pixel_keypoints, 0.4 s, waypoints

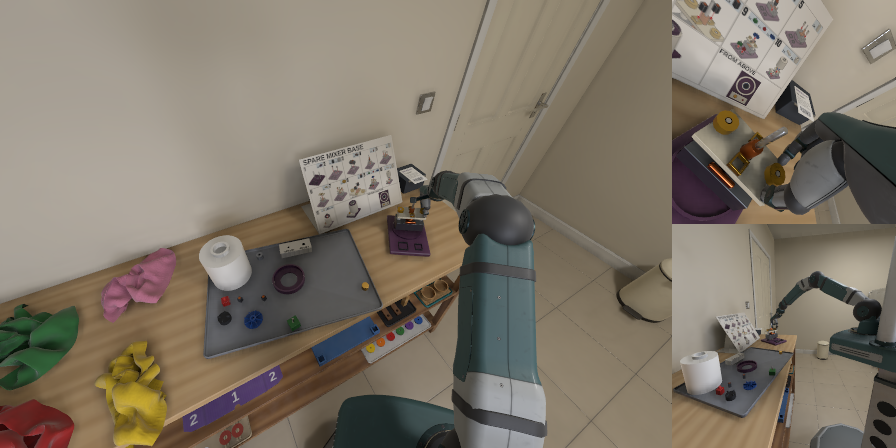R 329 -54 969, 11 69 72, 5 -72 69, 19, tips 15 23 125, 15 70 126, 6 44 74. Base. Camera 780, 0 -70 -71

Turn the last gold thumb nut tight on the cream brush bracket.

R583444497589485497583471504t500500500i500500500m500500500 B500500500
